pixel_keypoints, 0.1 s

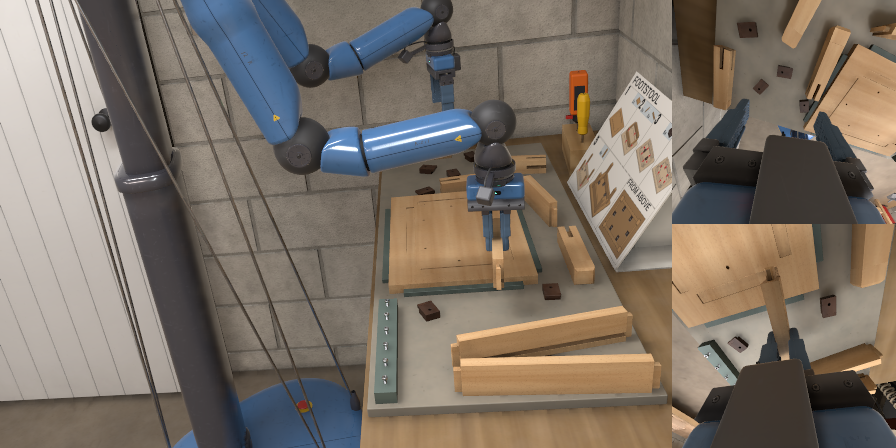R 288 32 1249, 13 89 44, 97 -4 -22, 17. L 262 -296 1714, 13 89 44, 10 43 -90, 94. Base. Camera 753, -13 -89 -44

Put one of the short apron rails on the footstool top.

R650428509646521505658518513 L602246500 B500500500
